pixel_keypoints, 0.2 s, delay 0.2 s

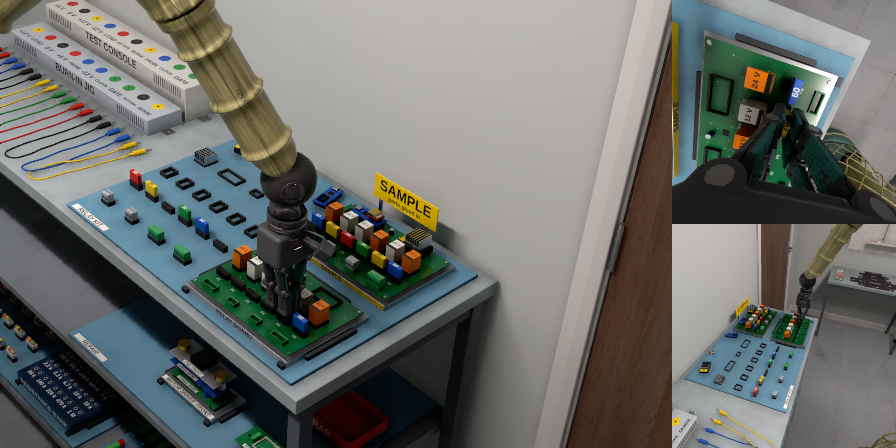R -86 123 1731, -6 83 55, -72 35 -60, 8. Base. Camera 1147, 6 -83 -56

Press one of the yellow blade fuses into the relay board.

R448536508451620506441627508 B500500500
